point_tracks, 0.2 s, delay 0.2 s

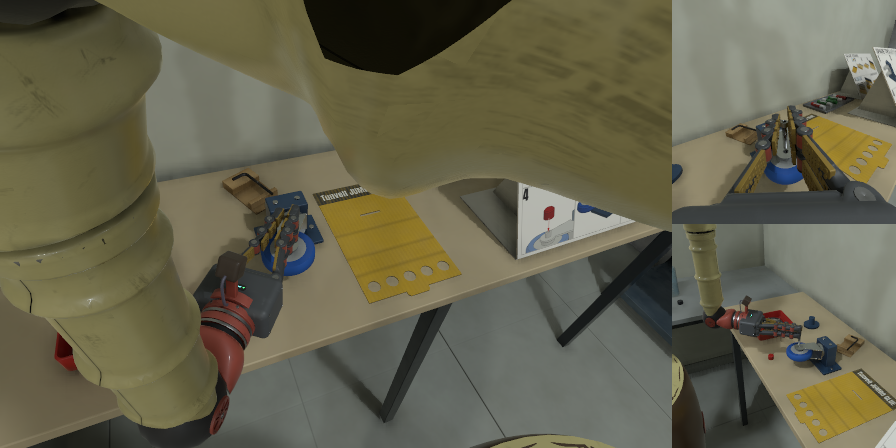R -78 -3 574, 25 -64 73, 96 24 -13, 11. Base. Camera 562, 6 -69 -72
0: (249.6, 280.7, 0.487)
1: (273.1, 218.3, 0.576)
2: (293.0, 223.3, 0.572)
base: (0.000, 0.000, 0.000)

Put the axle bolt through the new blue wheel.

0: (250.5, 281.4, 0.493)
1: (277.2, 220.6, 0.582)
2: (289.8, 223.7, 0.579)
